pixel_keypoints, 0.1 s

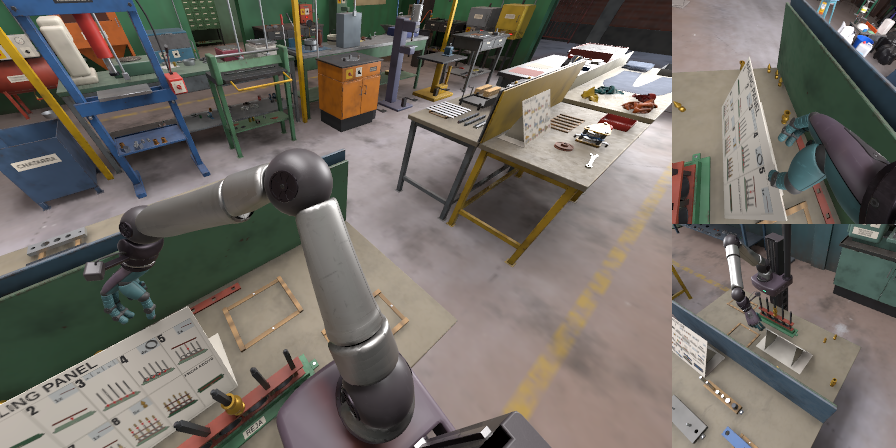R -456 209 562, 16 91 38, -98 12 12, 47, tips 15 16 124, 24 77 125, 6 78 125, -10 40 66, -21 39 60. Base. Head -31 45. Camera 856, 0 -71 -71

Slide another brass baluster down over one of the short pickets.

R279571575310631577291628579t500499500i500500500m500501500r500500500l500500500 E500500
